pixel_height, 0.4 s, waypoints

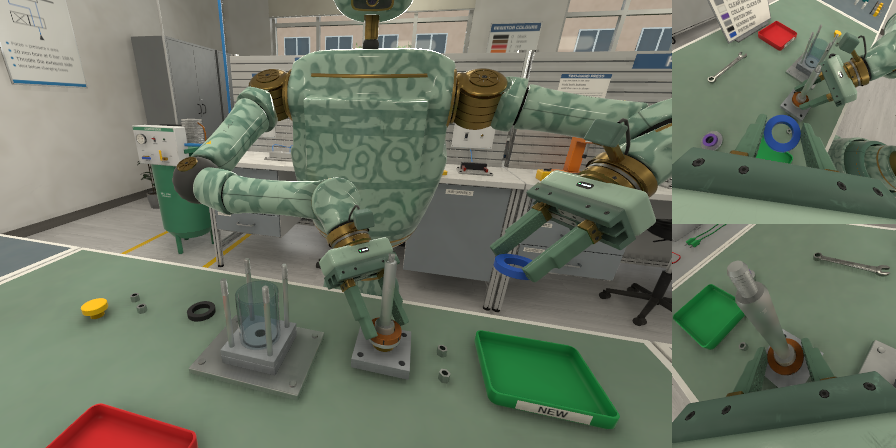R 77 293 359, 37 67 -64, -86 -1 -51, 48. L 226 170 333, -73 67 -13, -18 -1 98, 48. Base. Camera 351, 1 37 93, 100 -2 0

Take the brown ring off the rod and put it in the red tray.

R386303092500500500490 L489231205500500500490 B500500500
